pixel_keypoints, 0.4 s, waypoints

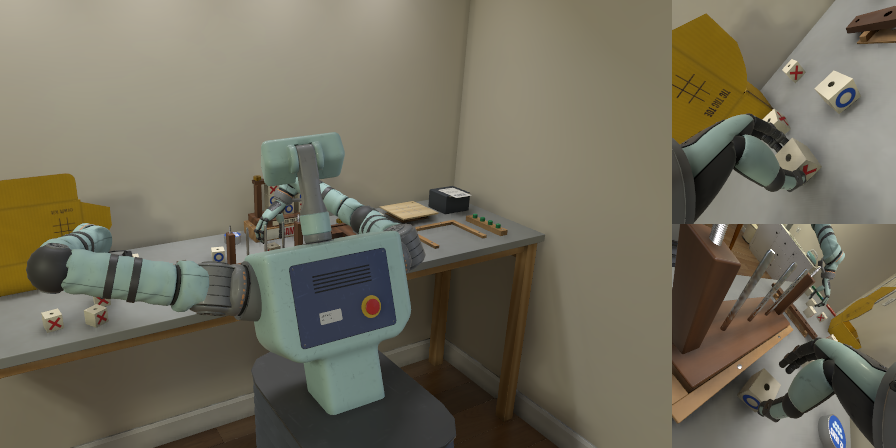R -201 42 1824, -2 94 33, -78 19 -59, 52, tips 13 7 105, 18 71 106, 4 72 105. L -614 174 1517, -2 94 34, 47 31 -83, 36, tips 13 -15 105, 17 -64 106, 3 -64 105. Base. Camera 1526, 2 -94 -34

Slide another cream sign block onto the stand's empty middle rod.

R435464500446515502425522498t500500500i500500500m500500500 L260534500266602505264593495t501492499i500506500m501502499 B500500500
